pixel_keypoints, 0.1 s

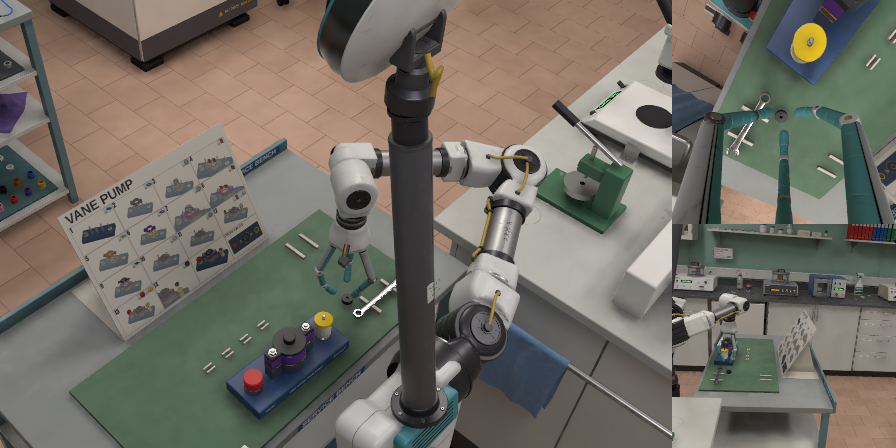R 20 134 1681, -5 70 71, -77 -48 42, 36, tips 0 -24 199, 21 13 199, -21 12 199. Camera 1375, 5 -70 -72

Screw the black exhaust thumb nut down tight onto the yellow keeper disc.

R514539515524601517498586513t500500500i500500500m500500500
